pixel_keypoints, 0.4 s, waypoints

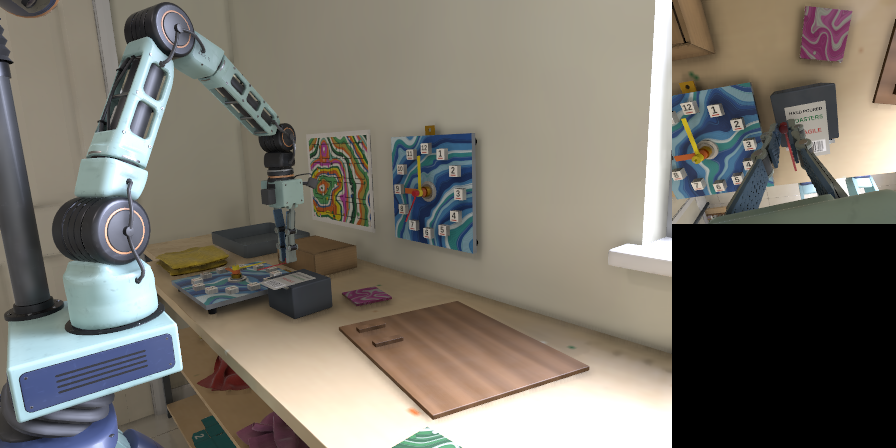R -119 72 1161, 7 98 18, 66 9 -75, 14. Base. Camera 404, -7 -98 -18

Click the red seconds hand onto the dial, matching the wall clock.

R416467567420533563421535570 B500500500
